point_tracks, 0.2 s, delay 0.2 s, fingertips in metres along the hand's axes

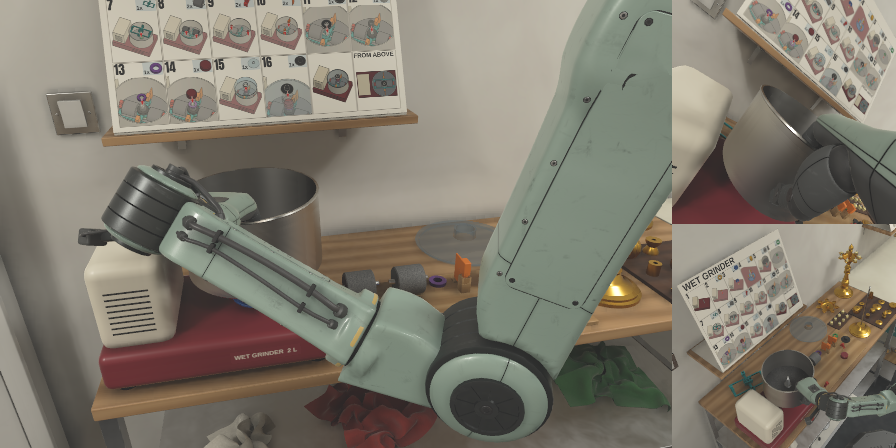R -156 58 725, 9 70 71, 15 -71 68, 0, tips 19 43 149, 26 59 149, 6 60 148, -16 67 145. Base. Camera 562, -3 -90 -43
0: (205.4, 203.2, 0.640)
1: (225.9, 268.3, 0.719)
2: (230.0, 257.8, 0.732)
3 thumb: (0.019, 0.043, 0.149)
4 index: (0.026, 0.059, 0.149)
5 middle: (0.006, 0.060, 0.148)
6 ring: (-0.016, 0.067, 0.145)
base: (0.000, 0.000, 0.000)

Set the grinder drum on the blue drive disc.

0: (207.8, 229.4, 0.648)
1: (229.1, 287.5, 0.731)
2: (232.9, 276.3, 0.744)
3 thumb: (0.026, 0.088, 0.126)
4 index: (0.026, 0.037, 0.137)
5 middle: (0.006, 0.053, 0.143)
6 ring: (-0.015, 0.064, 0.143)
base: (0.000, 0.000, 0.001)
